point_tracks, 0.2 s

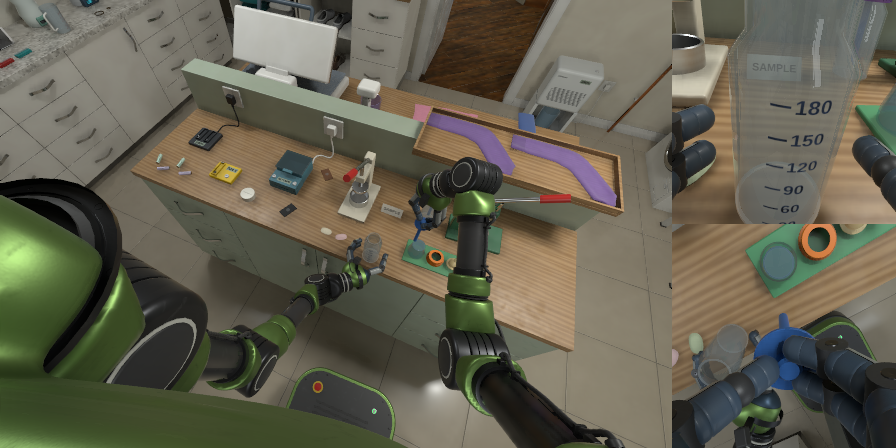R 239 -13 813, 3 55 84, 67 61 -42, 4, tips 0 -11 144, 12 8 146, -12 12 147. L 119 89 1006, 50 -61 61, 86 43 -27, 81, tips 0 50 146, 12 -48 147, -12 -48 147. Base. Camera 948, 0 -53 -85
0: (433.1, 190.3, 0.713)
1: (418.9, 215.8, 0.818)
2: (425.9, 221.1, 0.808)
3: (0.000, -0.011, 0.144)
4: (0.012, 0.008, 0.146)
5: (-0.012, 0.012, 0.147)
10: (353.6, 275.0, 0.933)
11: (383.7, 256.4, 0.992)
12: (357.0, 242.6, 1.020)
13: (0.000, 0.050, 0.146)
14: (0.012, -0.048, 0.147)
15: (-0.012, -0.048, 0.147)
base: (0.000, 0.000, 0.000)

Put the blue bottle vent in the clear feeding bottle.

0: (408.6, 187.7, 0.722)
1: (397.7, 213.4, 0.827)
2: (403.3, 217.7, 0.818)
3: (0.000, -0.002, 0.140)
4: (0.012, 0.001, 0.143)
5: (-0.012, 0.002, 0.143)
10: (353.5, 275.0, 0.933)
11: (383.7, 256.4, 0.992)
12: (356.9, 242.6, 1.020)
14: (0.012, -0.049, 0.147)
15: (-0.012, -0.049, 0.147)
